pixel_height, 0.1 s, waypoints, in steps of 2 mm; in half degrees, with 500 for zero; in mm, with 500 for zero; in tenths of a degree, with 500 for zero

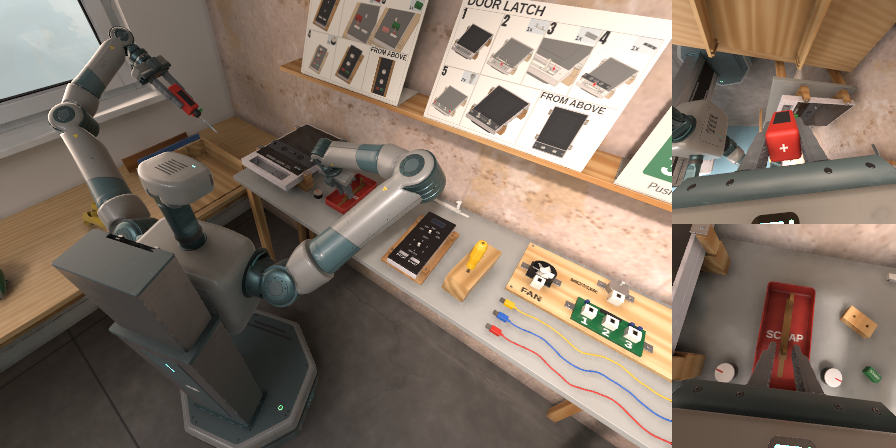R 39 765 891, 28 90 33, 76 0 -65, 30. L -567 519 1127, 66 71 -24, 35 0 94, 42. Base. Camera 1654, 0 72 69, 100 0 0

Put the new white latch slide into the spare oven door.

R345186459500500501500 L183101567500500500490 B500501500
